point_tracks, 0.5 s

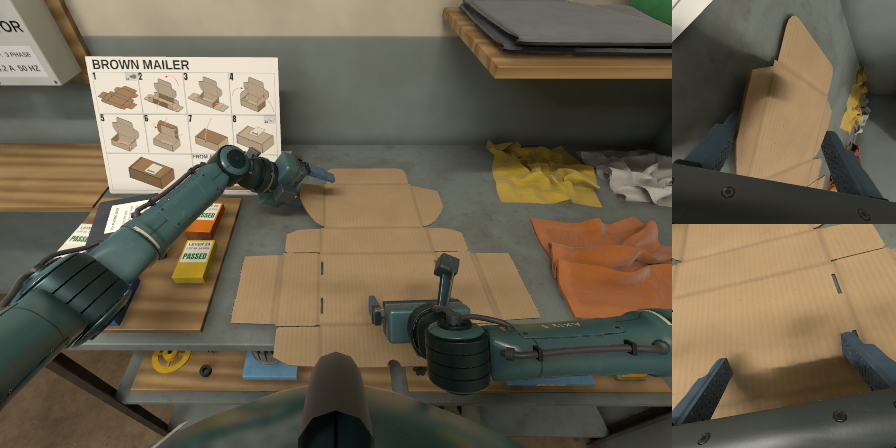R 123 133 550, -2 -2 100, 100 -3 2, 110. L -42 -74 718, 72 14 68, 61 -57 -54, 80. Base. Head 0 46. Camera 514, 0 -70 -72
0: (429.4, 325.0, 0.430)
1: (369.1, 302.2, 0.548)
2: (445.0, 299.8, 0.551)
10: (269.5, 177.1, 0.637)
11: (329.5, 174.9, 0.691)
12: (303.4, 203.2, 0.745)
base: (0.000, 0.000, 0.000)
head: (0.000, 0.799)

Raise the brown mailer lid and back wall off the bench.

0: (426.1, 335.8, 0.444)
1: (368.0, 310.7, 0.562)
2: (442.0, 308.4, 0.565)
10: (280.4, 178.1, 0.636)
11: (342.6, 182.6, 0.676)
12: (315.1, 208.7, 0.735)
head: (0.002, 0.798)
